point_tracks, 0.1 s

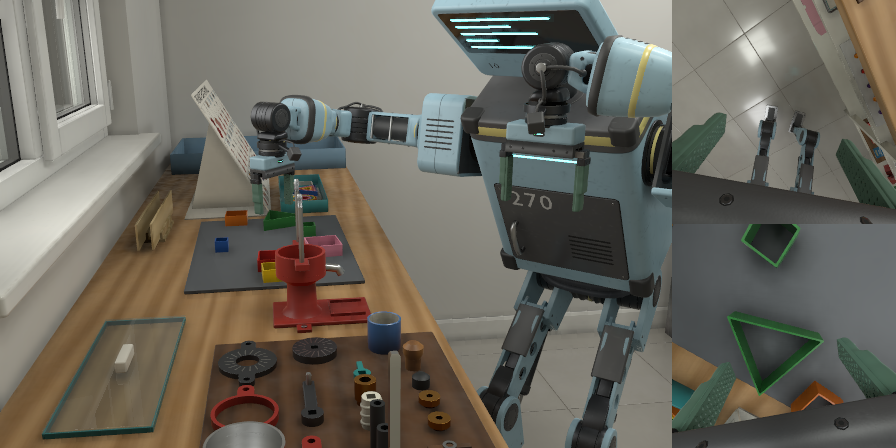R -148 -48 1681, 2 96 27, -57 23 -79, 102. L 331 -42 1130, 2 96 28, -78 -16 61, 110. Base. Camera 1328, -2 -96 -28
0: (271.3, 153.7, 1.648)
1: (288.9, 197.9, 1.729)
2: (256.7, 208.5, 1.632)
10: (544.7, 122.6, 1.096)
11: (502.9, 191.6, 1.169)
12: (579.8, 202.6, 1.090)
base: (0.000, 0.000, 0.000)

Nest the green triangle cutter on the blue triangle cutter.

0: (271.3, 157.4, 1.651)
1: (288.6, 201.3, 1.733)
2: (257.1, 212.2, 1.635)
